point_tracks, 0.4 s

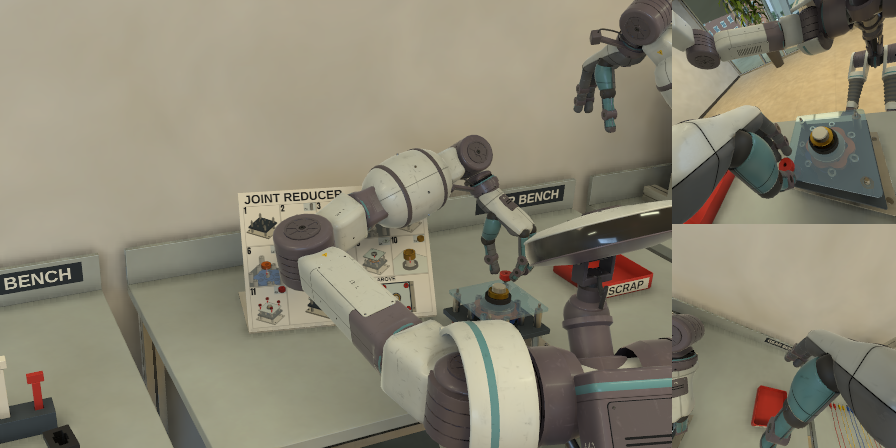R 540 -228 1834, -2 92 40, -14 -40 91, 119, tips 21 -13 152, 30 130 154, 6 130 155. L 364 95 1887, -2 93 35, -86 -20 48, 26, tips 23 -35 153, 33 -81 155, 9 -81 154. Base. Camera 959, 2 -92 -39
0: (602.9, 56.0, 1.787)
1: (609.0, 123.1, 1.771)
2: (581.6, 104.2, 1.897)
3: (0.021, -0.013, 0.152)
4: (0.030, 0.130, 0.154)
5: (0.006, 0.130, 0.155)
10: (510.4, 214.8, 1.844)
11: (495.0, 265.0, 1.898)
12: (515.4, 269.9, 1.876)
13: (0.023, -0.035, 0.153)
14: (0.033, -0.081, 0.155)
15: (0.009, -0.081, 0.154)
base: (0.000, 0.000, 0.000)

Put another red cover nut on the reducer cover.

0: (603.1, 55.9, 1.786)
1: (609.1, 123.0, 1.771)
2: (581.8, 104.1, 1.897)
10: (502.7, 201.2, 1.792)
11: (484.8, 252.9, 1.848)
12: (511.4, 258.4, 1.822)
13: (0.022, -0.030, 0.153)
14: (0.033, -0.086, 0.155)
15: (0.009, -0.087, 0.154)
